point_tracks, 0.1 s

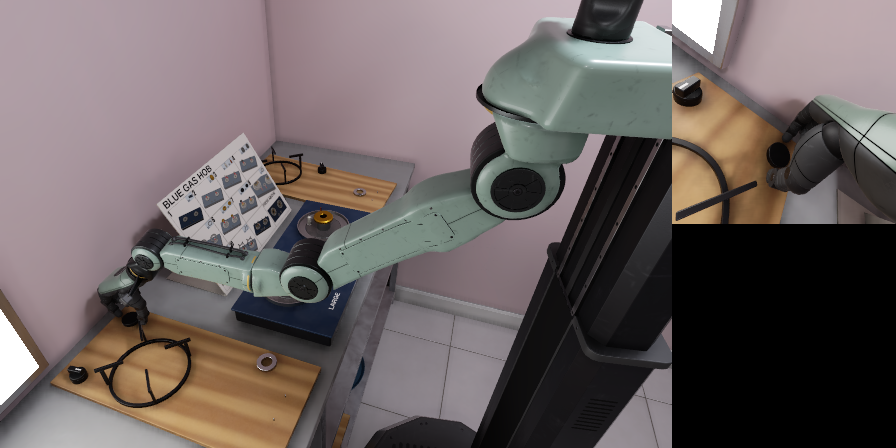R -505 223 1067, -1 80 60, -95 -20 25, 33, tips 20 20 149, 20 92 150, 8 53 90, -13 48 80. Base. Camera 865, 1 -80 -61
0: (114.1, 279.0, 0.994)
1: (137.7, 316.9, 1.060)
2: (119.8, 311.5, 1.073)
3: (0.020, 0.020, 0.149)
4: (0.020, 0.092, 0.150)
5: (0.008, 0.053, 0.090)
6: (-0.013, 0.048, 0.080)
base: (0.000, 0.000, 0.000)

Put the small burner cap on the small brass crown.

0: (114.8, 280.6, 0.996)
1: (138.3, 318.4, 1.062)
2: (120.3, 313.0, 1.075)
6: (-0.014, 0.048, 0.080)
